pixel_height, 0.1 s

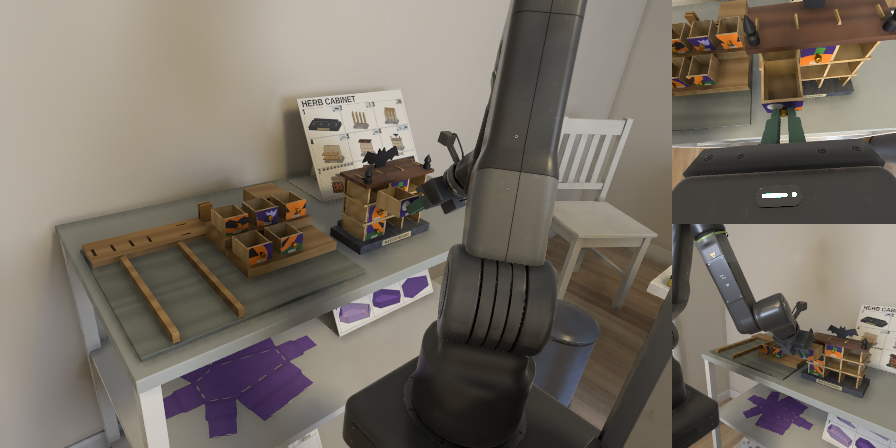R 197 400 887, -44 70 55, 78 0 62, 10. Base. Camera 547, 3 45 89, 100 -7 0

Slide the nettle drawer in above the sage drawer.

R409205145500500500490 B500500500
